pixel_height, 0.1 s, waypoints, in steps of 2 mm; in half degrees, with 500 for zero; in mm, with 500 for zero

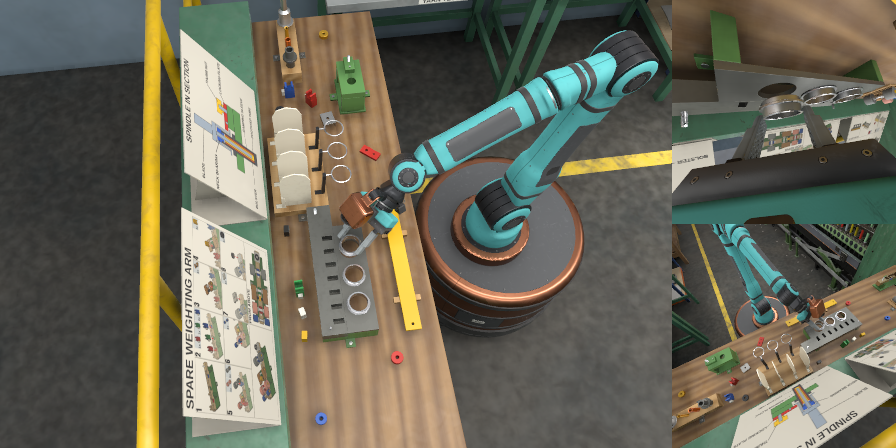R 43 1310 612, -59 60 -54, 68 0 -73, 52. Camera 2227, 0 89 45, 100 0 0

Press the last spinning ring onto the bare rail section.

R349242454500500500490
